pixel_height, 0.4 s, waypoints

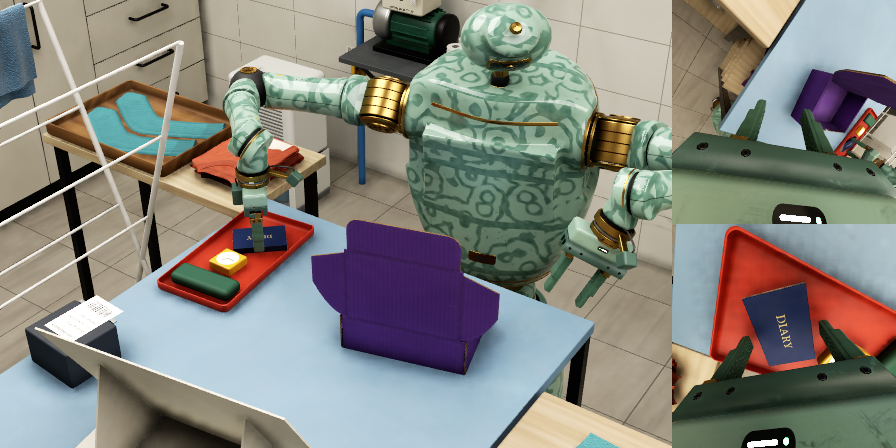R -189 1156 1783, 0 100 1, 10 1 -100, 93. L 358 1034 1394, -46 89 -2, -88 -45 15, 49. Base. Camera 1186, -1 54 84, 100 2 0

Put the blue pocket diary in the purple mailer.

R257236017499500500500 L565290152 B500500500
